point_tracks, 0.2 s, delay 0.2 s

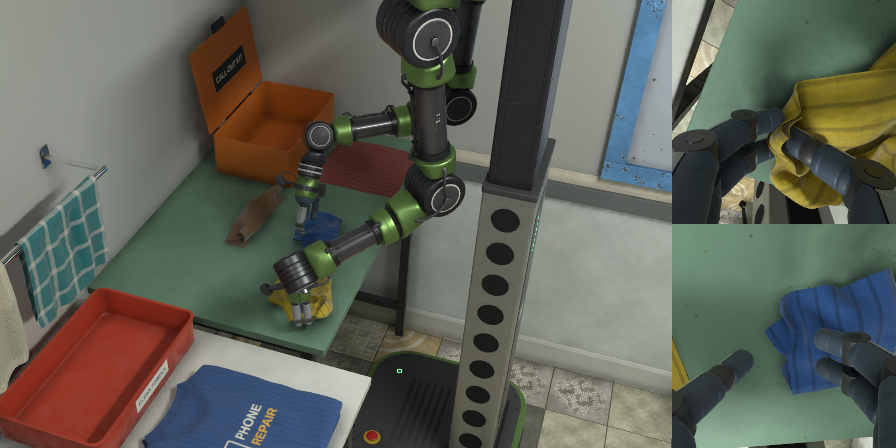R -77 -5 2187, -6 73 68, 26 -65 71, 44, tips 0 -31 145, 12 30 147, -12 31 146. L -75 214 1991, 7 72 69, -9 -69 72, 0, tips 0 4 142, 12 -8 145, -12 -8 145. Base. Camera 1401, 1 -80 -60
0: (306.6, 185.3, 2.105)
1: (301.0, 229.3, 2.164)
2: (308.2, 212.9, 2.210)
3: (0.000, -0.031, 0.145)
4: (0.012, 0.030, 0.147)
5: (-0.012, 0.031, 0.146)
10: (297.2, 280.5, 1.908)
11: (302.2, 312.2, 1.998)
12: (302.8, 318.8, 1.984)
13: (0.000, 0.004, 0.142)
14: (0.012, -0.008, 0.145)
15: (-0.012, -0.008, 0.145)
base: (0.000, 0.000, 0.000)

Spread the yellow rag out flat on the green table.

0: (292.1, 207.0, 2.063)
1: (288.1, 250.1, 2.128)
2: (295.8, 231.7, 2.171)
3: (0.000, -0.032, 0.145)
4: (0.012, 0.030, 0.146)
10: (297.3, 280.6, 1.908)
11: (302.2, 312.2, 1.998)
12: (302.8, 318.8, 1.984)
13: (0.000, -0.007, 0.136)
14: (0.012, 0.005, 0.139)
15: (-0.012, 0.004, 0.140)
